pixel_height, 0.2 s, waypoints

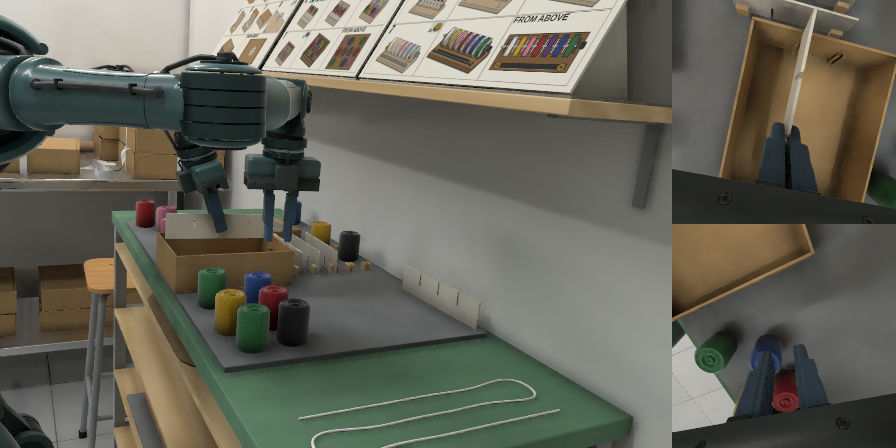R -71 243 966, -1 100 1, 96 0 28, 20. L -187 271 1103, 29 95 14, 45 0 -89, 2. Base. Camera 369, 2 22 97, 100 -9 0

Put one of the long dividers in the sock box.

L218225095502500498498
